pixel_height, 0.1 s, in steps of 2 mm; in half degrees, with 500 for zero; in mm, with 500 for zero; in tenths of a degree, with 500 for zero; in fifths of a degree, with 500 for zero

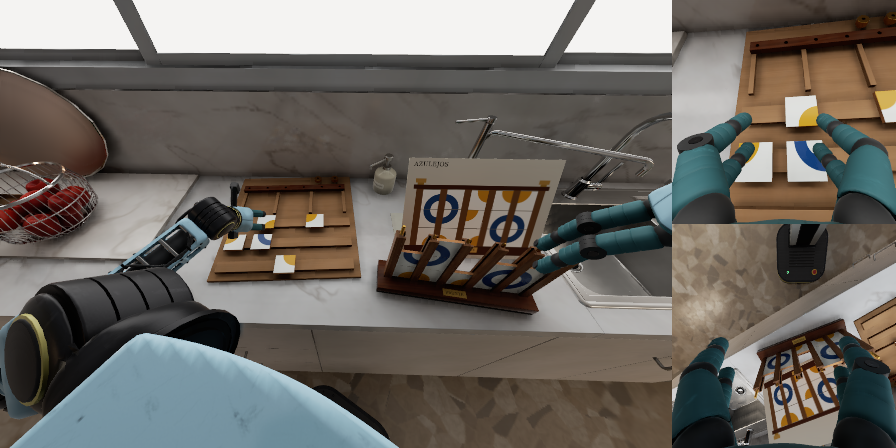R 307 225 118, 0 100 0, -85 0 52, 112, tips 19 -66 131, 19 66 131, -19 66 131, -19 -66 131. L -266 504 460, -7 74 67, 100 10 0, 67, tips 18 41 131, 19 -41 131, -19 -41 131, -19 41 131. Base. Head 32 49. Camera 1531, 0 75 66, 100 0 0

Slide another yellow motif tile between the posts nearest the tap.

R617278653i500500500m500500500 L230223508495497491501t500500500i500500500m500500500r500500500 B500500500
